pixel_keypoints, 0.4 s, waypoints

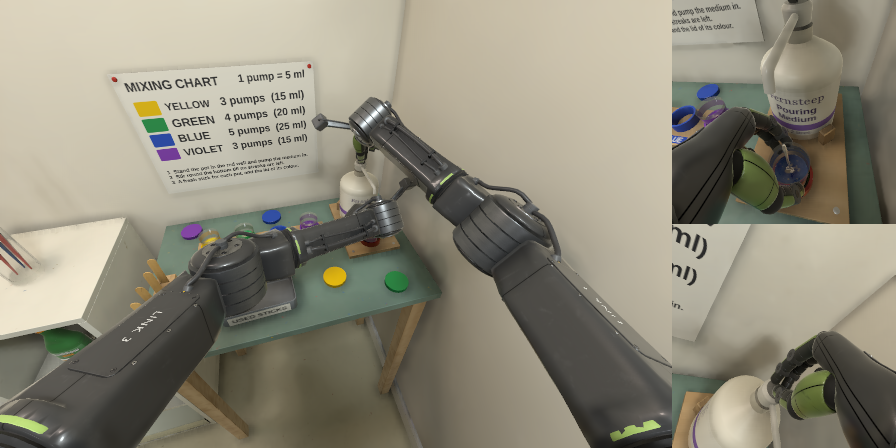R 68 -177 724, 2 53 85, 14 -84 52, 0, tips 15 43 123, 23 56 126, 6 55 125, -10 41 66, -22 39 60. L 94 10 747, 33 43 84, 70 48 -52, 43, tips 15 -16 124, 24 -75 125, 6 -74 125, -10 -43 56, -22 -42 51. Base. Head 0 43. Camera 578, 0 -73 -68

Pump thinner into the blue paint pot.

R528327481525394479525383486t501492502i500500500m500501500r500500500l500500499 L521473506540511510526498499t499487498i499504500m499506498r500500500l501501501 B500500500
